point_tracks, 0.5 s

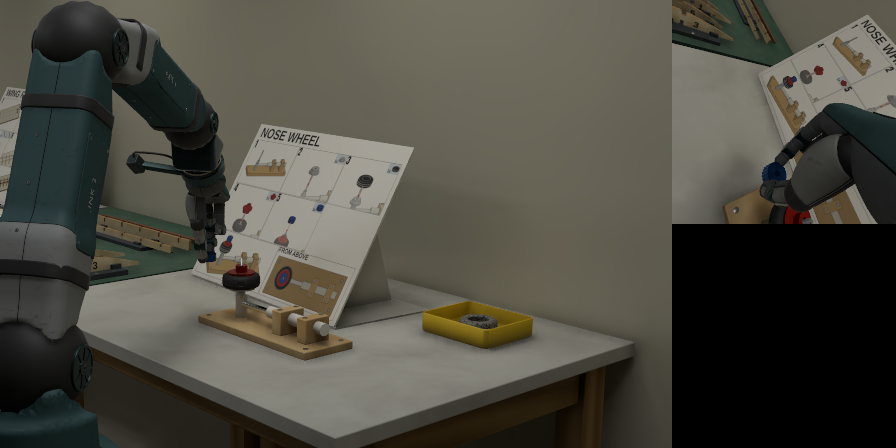R -196 41 1706, -1 98 19, 22 -18 96, 12, tips 15 27 125, 16 64 125, 7 44 65. Base. Camera 1314, 2 -98 -18
0: (205.5, 171.6, 1.683)
1: (202.7, 251.7, 1.691)
2: (209.5, 247.5, 1.721)
3: (0.015, 0.027, 0.125)
4: (0.016, 0.064, 0.125)
5: (0.007, 0.044, 0.065)
base: (0.000, 0.000, 0.000)

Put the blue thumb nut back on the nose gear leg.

0: (239.0, 164.7, 1.654)
1: (236.4, 245.6, 1.667)
2: (241.6, 243.1, 1.685)
3: (0.016, 0.035, 0.122)
4: (0.017, 0.057, 0.123)
5: (0.007, 0.045, 0.065)
